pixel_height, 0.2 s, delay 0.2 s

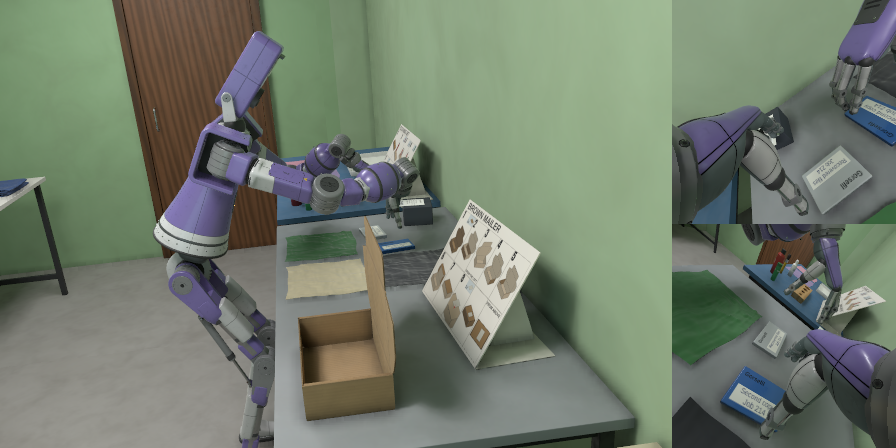R 140 675 1949, 0 100 0, -20 0 98, 96, tips 15 -12 123, 21 106 124, 4 106 125, -13 107 122. L 79 636 2141, 0 100 0, -100 0 -8, 96, tips 15 12 123, 21 -106 124, 4 -106 125, -13 -107 122. Base. Camera 779, -3 33 95, 100 9 0

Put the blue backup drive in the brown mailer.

R394220099500500500492t500509502i500494502m500497500r500496500 L371199129500497500492t500492502i500506502m500504500r500505500
